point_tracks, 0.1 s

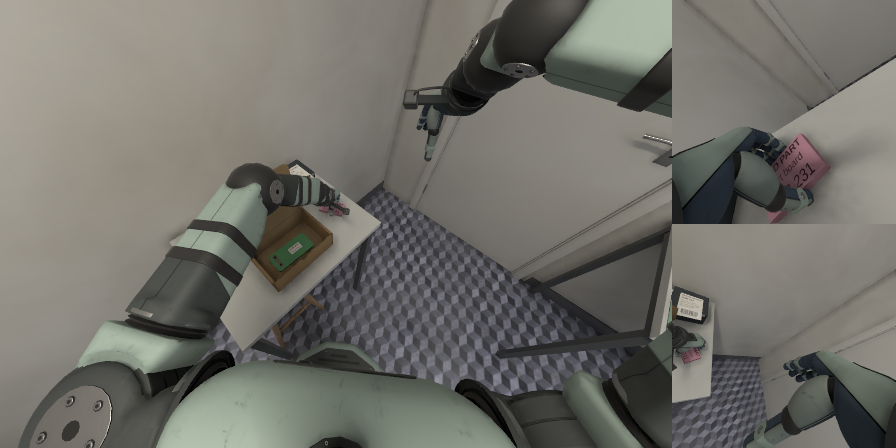R 179 -169 450, 0 56 83, 10 -83 56, 81, tips 13 -10 103, 18 89 104, 3 90 105, -11 90 102. L -9 -63 852, -1 55 83, -29 80 -53, 51, tips 13 -9 105, 17 -71 106, 4 -73 105, -10 -73 102. Base. Head 6 56. Camera 685, 0 -56 -83
0: (449.6, 71.7, 0.350)
1: (427.5, 155.0, 0.422)
2: (421.3, 124.1, 0.478)
3: (0.013, -0.010, 0.103)
4: (0.018, 0.089, 0.104)
5: (0.003, 0.090, 0.105)
6: (-0.011, 0.090, 0.102)
10: (332.7, 184.4, 0.752)
11: (329.9, 213.6, 0.833)
12: (335.4, 199.5, 0.871)
13: (0.013, -0.009, 0.105)
14: (0.017, -0.071, 0.106)
15: (0.004, -0.073, 0.105)
16: (-0.010, -0.073, 0.102)
base: (0.000, 0.000, 0.000)
head: (0.099, 0.977)

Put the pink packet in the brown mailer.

0: (449.4, 71.7, 0.350)
1: (427.5, 155.0, 0.422)
2: (421.3, 124.0, 0.478)
10: (332.5, 183.5, 0.748)
11: (330.4, 211.3, 0.834)
12: (334.8, 200.1, 0.863)
13: (0.013, -0.024, 0.103)
14: (0.017, -0.062, 0.105)
15: (0.004, -0.067, 0.105)
16: (-0.010, -0.072, 0.102)
